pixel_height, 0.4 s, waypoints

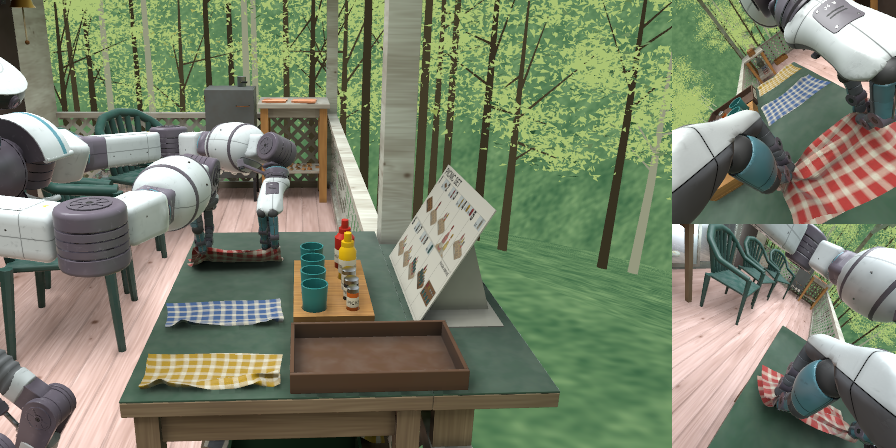R -342 562 1532, 0 100 1, -6 -1 100, 0, tips 18 46 154, 29 61 154, 6 63 155. L -170 563 1554, 0 100 2, -6 -2 100, 0, tips 22 -51 153, 32 -60 154, 6 -59 153. Base. Camera 633, 0 31 95, 100 -1 0

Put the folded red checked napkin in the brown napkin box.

R198207173500500500501t506534486i499480491m501489494 L267206172500500501500t504474488i496519491m501508496
